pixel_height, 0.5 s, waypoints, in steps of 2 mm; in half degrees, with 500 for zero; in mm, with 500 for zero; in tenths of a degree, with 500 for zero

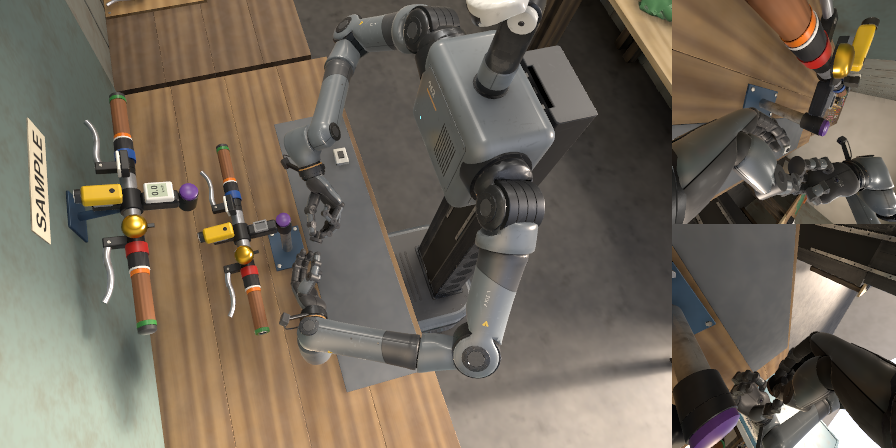R -8 1165 500, -23 30 -93, 87 49 -6, 6, tips 17 36 123, 25 59 124, 6 57 124, -14 43 56. L -24 1183 441, 24 -30 92, 44 -82 -38, 44, tips 17 -16 123, 26 -77 124, 6 -78 124, -13 -40 67. Base. Camera 2210, 3 91 41, 100 -3 0

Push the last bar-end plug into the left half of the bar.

R317231522500500500494t503523491i499488495m500489495r500500500 L314242519499504502499t500501500i500499500m500500500r500500499 B500500500
